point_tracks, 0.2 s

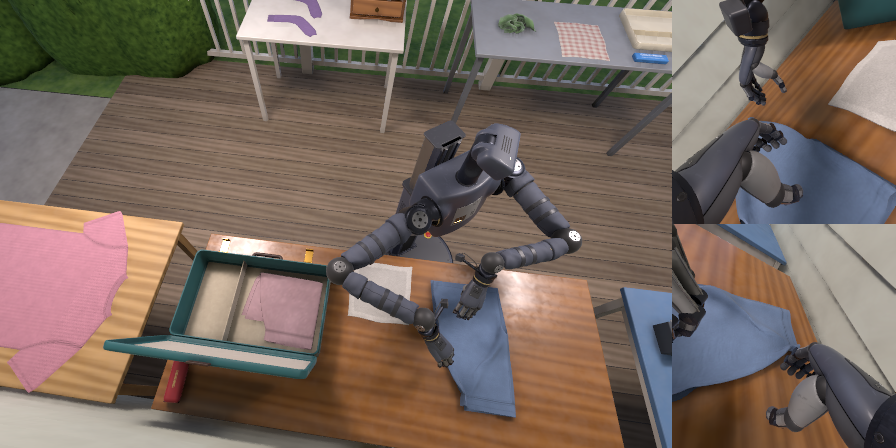R 364 450 1209, 0 47 88, 71 62 -33, 58, tips 15 10 124, 21 83 125, 4 83 125, -12 84 122, -28 86 109. L 472 300 1278, 0 47 88, 47 -78 42, 65, tips 15 -8 124, 21 -87 125, 4 -89 125, -13 -91 122, -28 -94 108. Base. Camera 1392, 0 -47 -88
0: (445.5, 342.6, 1.104)
1: (427.2, 339.9, 1.222)
2: (444.9, 355.9, 1.197)
3: (0.015, 0.010, 0.124)
4: (0.021, 0.083, 0.125)
5: (0.004, 0.083, 0.125)
6: (-0.012, 0.084, 0.122)
7: (-0.028, 0.086, 0.109)
10: (470.2, 292.6, 1.172)
11: (462.4, 292.0, 1.296)
12: (455.4, 311.6, 1.260)
13: (0.015, -0.008, 0.124)
14: (0.021, -0.087, 0.125)
15: (0.004, -0.089, 0.125)
16: (-0.013, -0.091, 0.122)
17: (-0.028, -0.094, 0.108)
base: (0.000, 0.000, 0.000)

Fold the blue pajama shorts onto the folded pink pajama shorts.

0: (445.7, 341.4, 1.106)
1: (427.8, 338.3, 1.225)
2: (444.7, 355.2, 1.198)
4: (0.021, 0.084, 0.125)
10: (480.5, 296.9, 1.166)
11: (471.1, 297.0, 1.288)
12: (465.5, 315.2, 1.255)
13: (0.015, -0.019, 0.123)
14: (0.021, -0.082, 0.125)
15: (0.004, -0.088, 0.125)
16: (-0.013, -0.084, 0.122)
17: (-0.028, -0.086, 0.110)
